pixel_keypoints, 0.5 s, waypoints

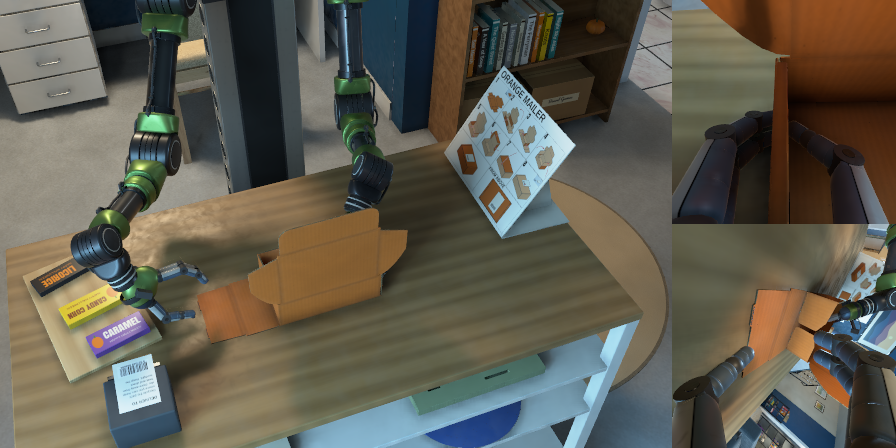R -302 152 1548, 85 20 49, 32 -93 -17, 65, tips 0 -42 145, 12 40 147, -12 40 147. L 81 117 1627, 30 95 2, -95 30 -11, 3, tips 0 10 143, 12 -11 145, -12 -9 144. Base. Camera 1241, -2 -72 -70

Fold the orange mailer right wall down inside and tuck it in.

R304593500354635501366576500t500500500i500500500m500500500 L518503503531580502538577502t500477487i500520491m500514493 B500500500
